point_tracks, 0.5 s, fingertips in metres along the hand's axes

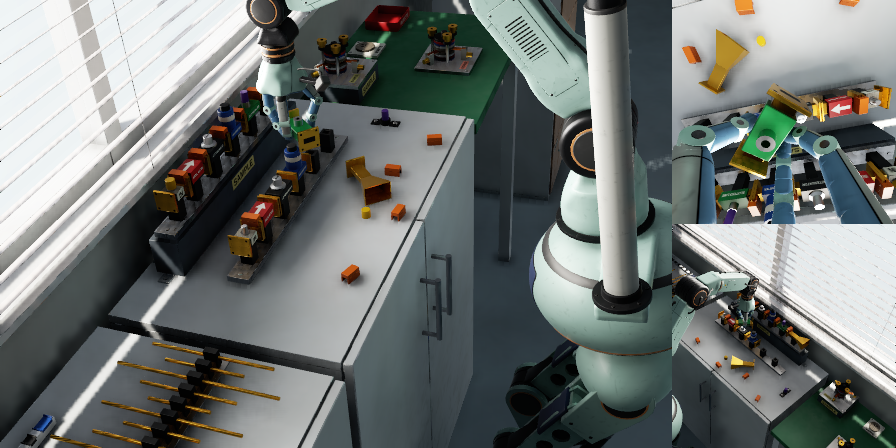R -88 -174 1657, 9 82 57, -88 33 -34, 20, tips 0 -42 146, 5 3 147, -6 3 146. Base. Camera 1002, -9 -81 -58
0: (280.0, 71.3, 1.588)
1: (297.4, 126.9, 1.663)
2: (278.2, 133.2, 1.650)
3 thumb: (0.000, -0.042, 0.146)
4 index: (0.005, 0.003, 0.147)
5 middle: (-0.006, 0.003, 0.146)
base: (0.000, 0.000, 0.000)

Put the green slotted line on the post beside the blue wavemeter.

0: (287.5, 59.4, 1.703)
1: (305.7, 114.8, 1.767)
2: (283.8, 114.4, 1.776)
3 thumb: (0.000, -0.024, 0.141)
4 index: (-0.017, -0.010, 0.129)
5 middle: (0.016, -0.009, 0.130)
